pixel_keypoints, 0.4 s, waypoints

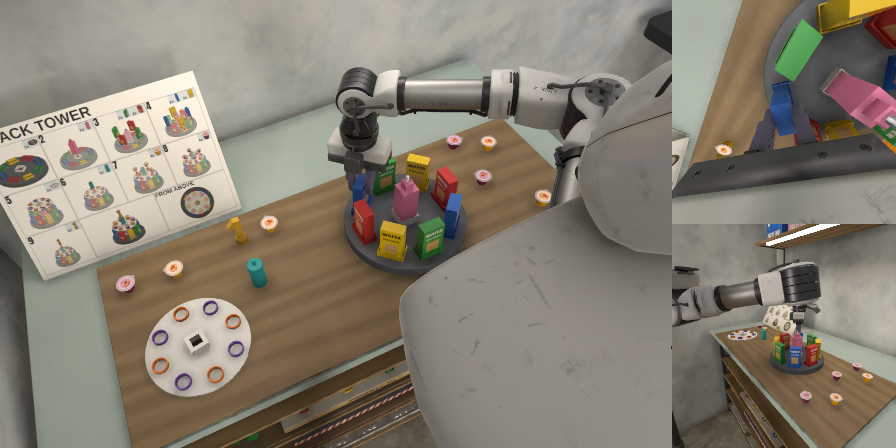R 49 -77 1029, 6 62 78, 94 24 -26, 25. Base. Camera 862, -6 -62 -78

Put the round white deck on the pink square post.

R522369493511432495536442493
